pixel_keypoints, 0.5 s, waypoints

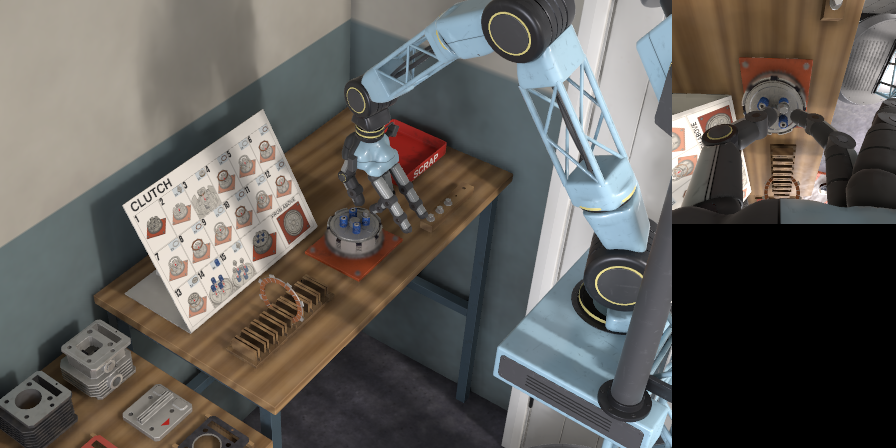R 67 -49 2156, -1 76 65, 78 41 -47, 17, tips 0 -21 176, 30 123 158, 0 19 178, -30 124 157. Base. Camera 1486, 1 -76 -65

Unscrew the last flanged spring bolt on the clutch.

R532408506521469506538480505t500501500i500502499m500499500r500499501 B500500500
